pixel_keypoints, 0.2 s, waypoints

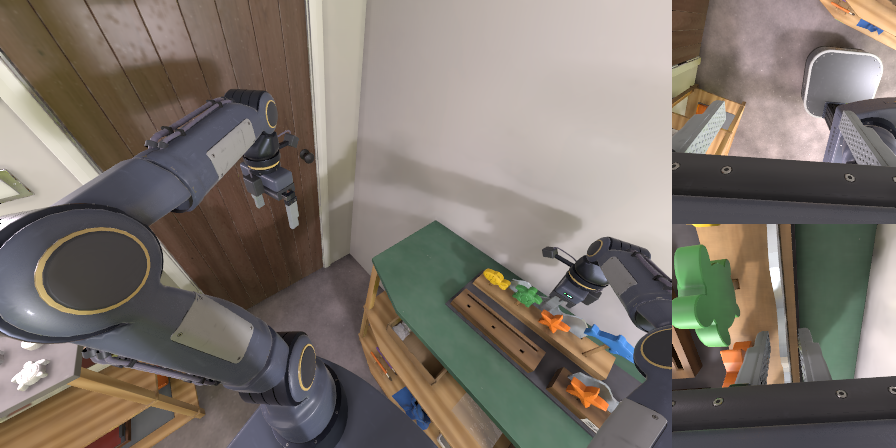R 618 230 649, 0 72 70, 82 -40 41, 26. L -144 -29 536, 0 72 70, 79 42 -44, 110. Base. Camera 687, 0 -72 -70

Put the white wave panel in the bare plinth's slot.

R742583501709619508712614492 L428414501 B500501501
